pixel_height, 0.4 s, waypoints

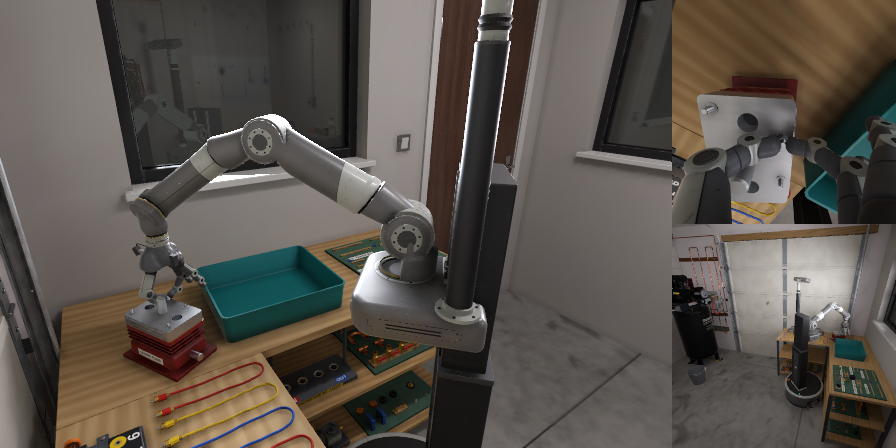R -494 601 978, 0 100 0, 46 0 89, 5, tips 0 -16 159, 30 110 168, 0 12 161, -30 108 169. Base. Camera 753, 0 35 94, 100 0 0

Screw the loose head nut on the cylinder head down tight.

R167297151500578500495t500524483i500488507m500464471r500491506 B500500500
